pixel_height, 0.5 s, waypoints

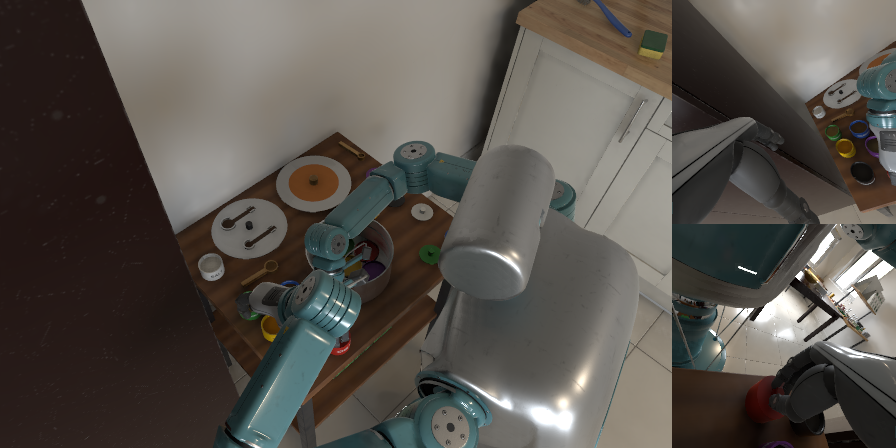R 5 1063 521, -1 100 -1, 9 -1 -100, 6, tips 16 36 123, 24 57 125, 6 57 124. L -92 796 403, 0 100 0, 85 0 -53, 96, tips 15 12 123, 21 -106 124, 4 -106 125. Base. Camera 1116, 0 79 61, 100 0 0

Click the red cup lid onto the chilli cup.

R336316102500500500494t501514496i498494499m500493497 L277323321500500500500 B500500500
